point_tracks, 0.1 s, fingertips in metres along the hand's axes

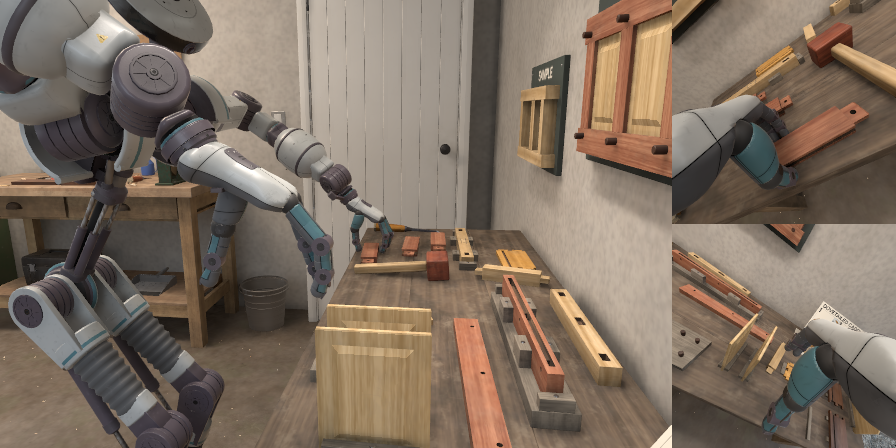R -89 64 612, 2 98 22, 98 2 -18, 119, tips 21 -14 152, 30 130 154, 6 130 155. L 116 75 1662, 3 98 22, -99 -1 14, 58, tips 22 -19 153, 34 -98 155, 9 -98 155. Base. Camera 466, -2 -98 -22
0: (257.5, 178.0, 0.585)
1: (210.2, 272.9, 0.624)
2: (318.3, 277.0, 0.599)
3 thumb: (0.021, -0.014, 0.152)
4 index: (0.030, 0.130, 0.154)
5 middle: (0.006, 0.130, 0.155)
10: (369.2, 210.2, 1.636)
11: (357.9, 245.2, 1.668)
12: (381.3, 245.5, 1.657)
13 thumb: (0.022, -0.019, 0.153)
14 index: (0.034, -0.098, 0.155)
15 middle: (0.009, -0.098, 0.155)
base: (0.000, 0.000, 0.000)

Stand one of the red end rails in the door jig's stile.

0: (257.0, 178.0, 0.585)
1: (209.8, 273.0, 0.624)
2: (317.8, 277.0, 0.599)
10: (369.1, 210.6, 1.636)
11: (359.0, 245.6, 1.667)
12: (380.1, 245.9, 1.657)
13 thumb: (0.022, -0.023, 0.153)
14 index: (0.034, -0.093, 0.155)
15 middle: (0.009, -0.093, 0.155)
